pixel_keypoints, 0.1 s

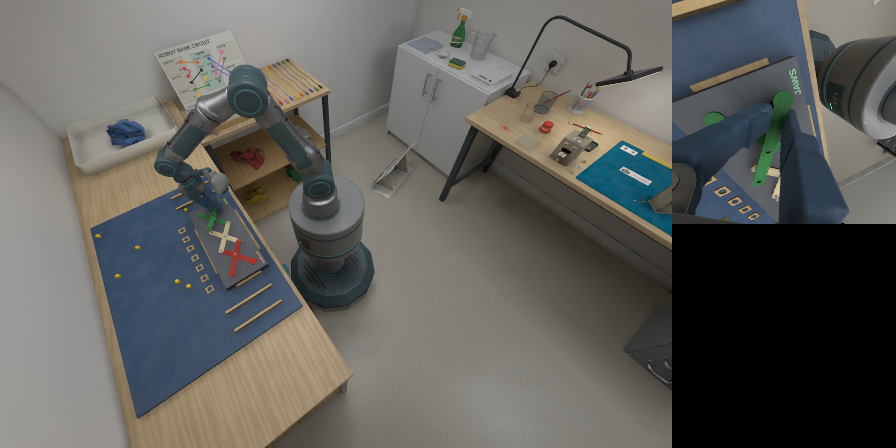R -472 -73 1117, 31 53 79, 95 -18 -26, 16. Base. Camera 1778, -2 -56 -83

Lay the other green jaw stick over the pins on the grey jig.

R361445503379473502384472504 B500500500
